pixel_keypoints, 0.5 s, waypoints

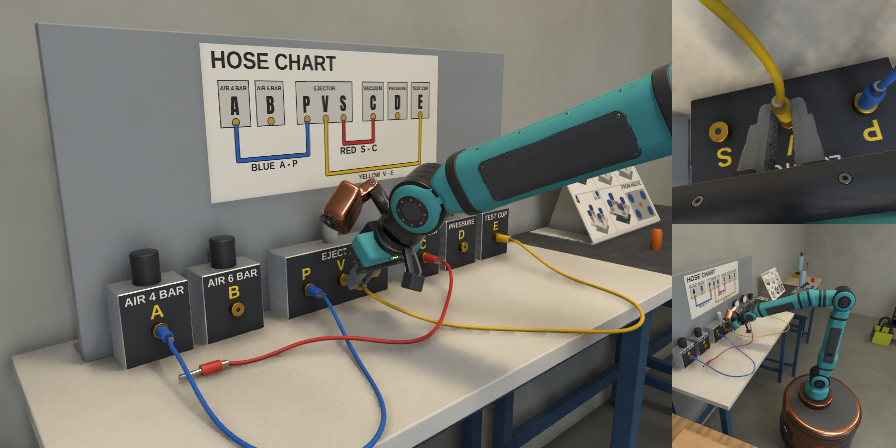R 37 96 903, -40 59 70, -79 15 -59, 14. Camera 350, -2 -98 -22

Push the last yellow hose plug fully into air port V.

R543518523516574516507579526
